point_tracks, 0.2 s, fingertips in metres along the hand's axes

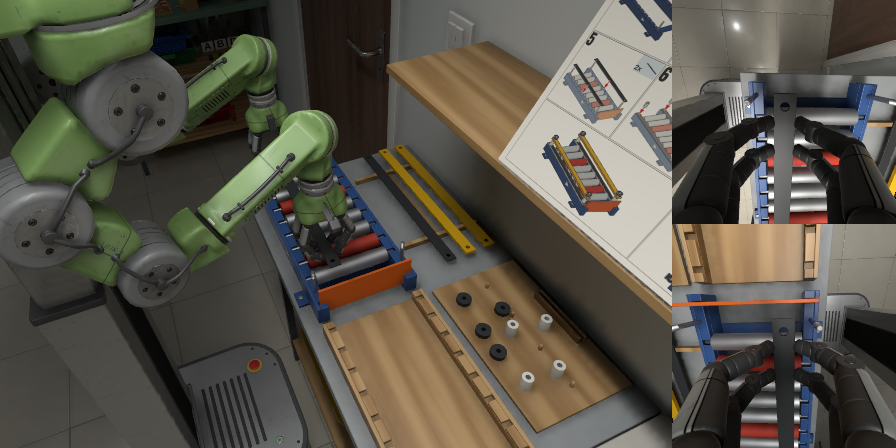R -20 43 944, 9 72 69, -92 32 -22, 19, tips 18 -17 146, 18 18 146, -18 18 146, -18 -17 146. L -144 -159 1169, 9 72 69, 92 -32 22, 19, tips 18 18 146, 18 -17 146, -18 -17 147, -18 18 147. Base. Camera 799, -5 -73 -68
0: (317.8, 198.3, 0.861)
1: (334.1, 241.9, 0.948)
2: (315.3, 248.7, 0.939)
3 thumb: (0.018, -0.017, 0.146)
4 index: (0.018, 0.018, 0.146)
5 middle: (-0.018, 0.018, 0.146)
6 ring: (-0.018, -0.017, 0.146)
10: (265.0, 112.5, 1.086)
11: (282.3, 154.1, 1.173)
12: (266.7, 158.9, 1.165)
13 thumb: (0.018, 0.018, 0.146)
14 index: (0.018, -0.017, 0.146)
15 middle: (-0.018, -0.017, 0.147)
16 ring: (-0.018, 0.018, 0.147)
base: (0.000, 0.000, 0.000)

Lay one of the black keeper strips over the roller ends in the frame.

0: (310.3, 201.7, 0.859)
1: (321.3, 247.4, 0.944)
2: (309.5, 251.2, 0.938)
3 thumb: (0.018, -0.009, 0.143)
4 index: (0.018, 0.005, 0.142)
5 middle: (-0.018, 0.005, 0.142)
6 ring: (-0.018, -0.004, 0.141)
10: (259.1, 114.9, 1.084)
11: (271.7, 158.1, 1.169)
12: (262.0, 160.7, 1.163)
13 thumb: (0.018, 0.009, 0.143)
14 index: (0.018, -0.004, 0.141)
15 middle: (-0.018, -0.004, 0.142)
16 ring: (-0.018, 0.004, 0.142)
